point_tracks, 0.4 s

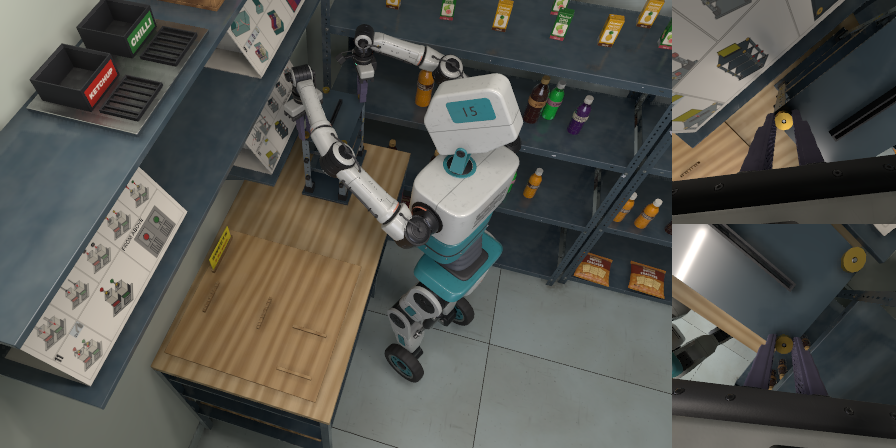R 94 -470 1977, 1 55 84, -21 -82 53, 24. L -105 -313 1876, 1 55 83, 74 -56 37, 24. Base. Camera 1727, -1 -55 -83
0: (361.8, 69.0, 1.877)
1: (362.1, 98.9, 1.965)
2: (359.3, 90.6, 1.989)
10: (303.0, 107.5, 1.776)
11: (309.7, 129.6, 1.884)
12: (300.0, 136.0, 1.868)
base: (0.000, 0.000, 0.000)

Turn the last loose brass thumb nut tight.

0: (361.8, 69.1, 1.877)
1: (358.9, 96.3, 1.973)
2: (362.2, 93.2, 1.982)
10: (303.0, 107.6, 1.776)
11: (307.8, 133.0, 1.875)
12: (302.1, 132.5, 1.877)
